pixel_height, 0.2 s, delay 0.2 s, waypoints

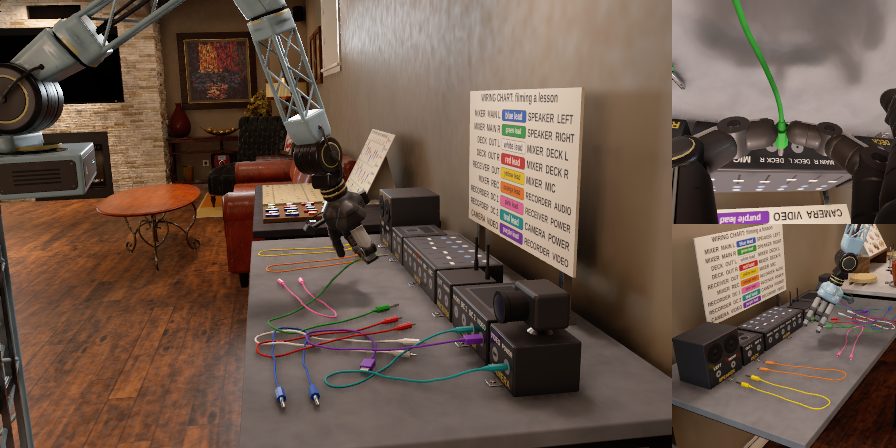R 58 378 1436, 37 90 23, -35 -9 93, 7, tips 0 -18 158, 30 97 175, 0 12 161, -30 97 175. Camera 469, -1 20 98, 100 3 0

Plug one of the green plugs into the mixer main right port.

R366252090498508499493t500518489i500498501m500471478r500498501
